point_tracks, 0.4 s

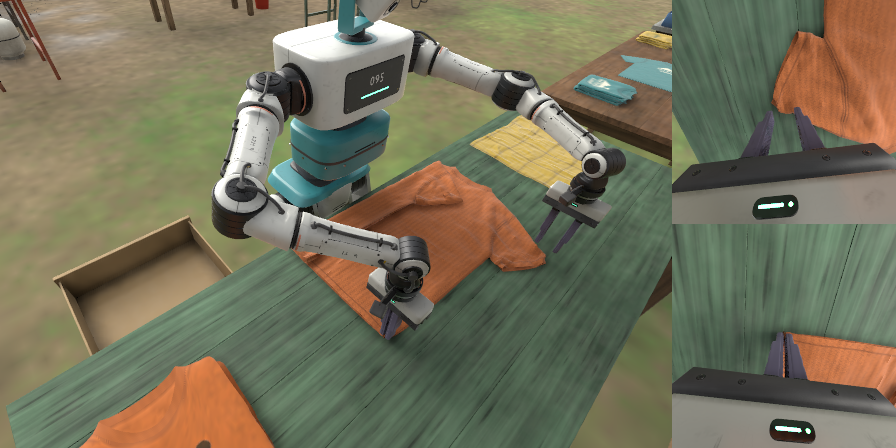R 117 240 790, -5 70 71, -67 -55 50, 4. L 578 50 954, -4 71 70, -67 -54 51, 39. Base. Camera 1544, 4 -70 -71
0: (396.0, 300.6, 0.705)
1: (390.9, 333.5, 0.784)
2: (383.0, 326.0, 0.796)
10: (570.2, 209.0, 0.870)
11: (537.3, 235.5, 0.969)
12: (558.5, 247.8, 0.939)
base: (0.000, 0.000, 0.000)

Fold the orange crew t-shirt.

0: (396.0, 300.7, 0.705)
1: (391.2, 333.8, 0.784)
2: (382.7, 325.9, 0.797)
10: (556.9, 213.7, 0.889)
11: (524.8, 238.3, 0.991)
12: (547.1, 252.1, 0.957)
